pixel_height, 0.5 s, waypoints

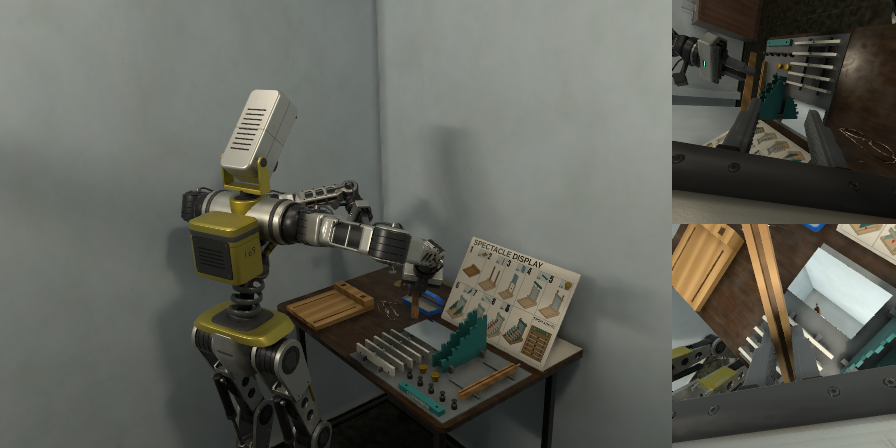R 192 800 1612, -14 82 55, 98 21 -6, 17. L 61 710 1847, 22 56 -79, -31 81 49, 47. Base. Camera 1018, -2 33 94, 100 6 0

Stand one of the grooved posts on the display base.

R386280219523463497483 L366238307 B500500500
